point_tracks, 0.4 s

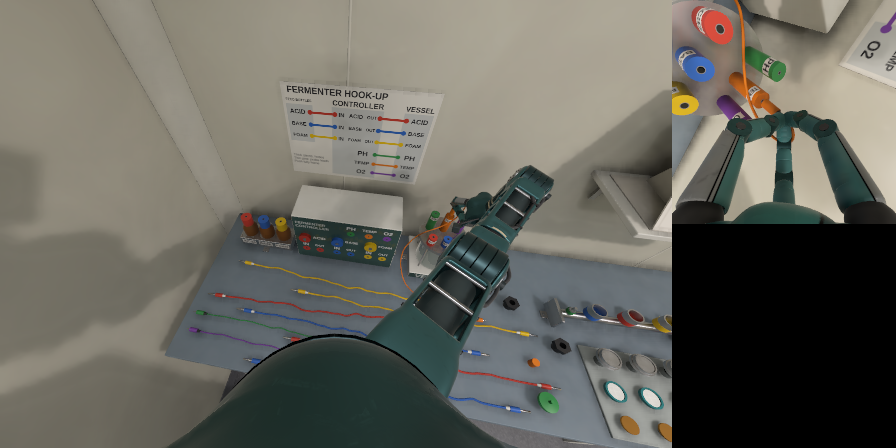R 371 -53 774, -14 -17 98, 5 -98 -17, 0, tips 0 -6 151, 6 3 153, -6 3 152. Base. Camera 875, 0 -62 -79
0: (485.2, 210.6, 0.657)
1: (456.7, 208.8, 0.776)
2: (457.5, 202.3, 0.772)
3: (0.000, -0.006, 0.151)
4: (0.006, 0.003, 0.153)
5: (-0.006, 0.003, 0.152)
base: (0.000, 0.000, 0.000)

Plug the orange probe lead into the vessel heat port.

0: (482.1, 215.9, 0.671)
1: (454.0, 216.8, 0.792)
2: (455.6, 204.3, 0.786)
3: (0.000, 0.010, 0.141)
4: (-0.018, -0.010, 0.134)
5: (0.016, -0.009, 0.135)
